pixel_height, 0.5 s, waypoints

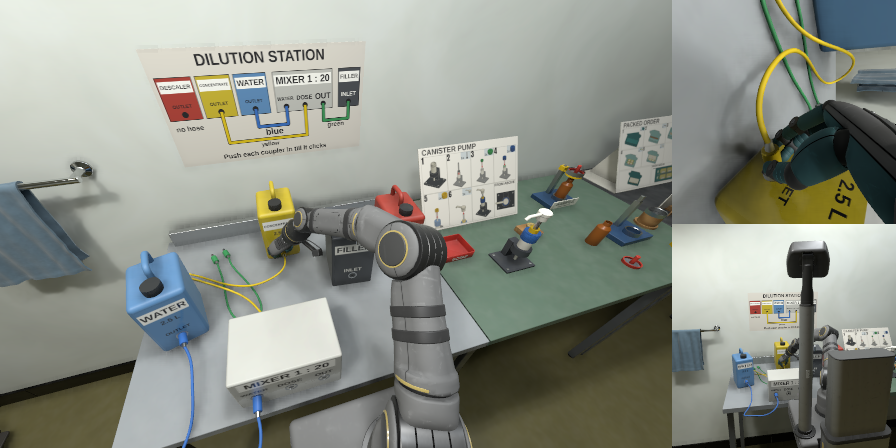R -167 605 568, -3 82 57, -92 19 -33, 11, tips 14 28 104, 20 52 106, 5 50 105. Base. Camera 658, 0 65 76, 100 0 0

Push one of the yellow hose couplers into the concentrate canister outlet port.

R282250052509500474489t499518493i497482493m500493497
